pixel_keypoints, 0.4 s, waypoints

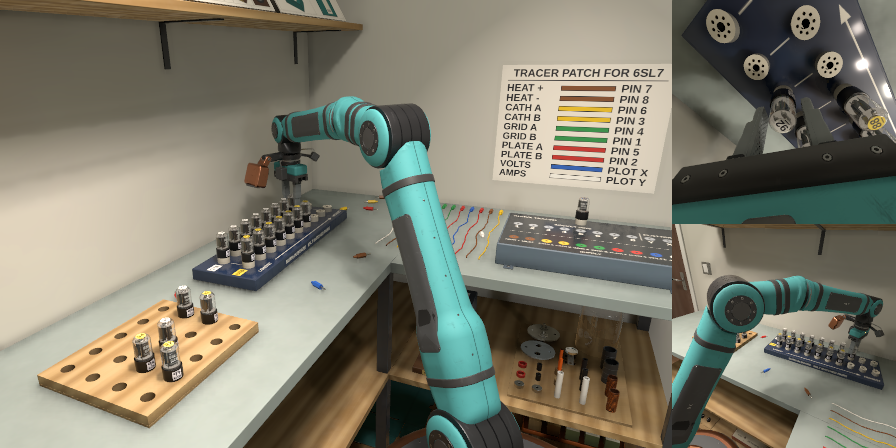R -137 -71 1517, 2 94 33, 67 23 -70, 42. Base. Camera 514, -2 -95 -33

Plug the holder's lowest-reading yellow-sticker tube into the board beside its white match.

R452387489448442490460448489 B500500500
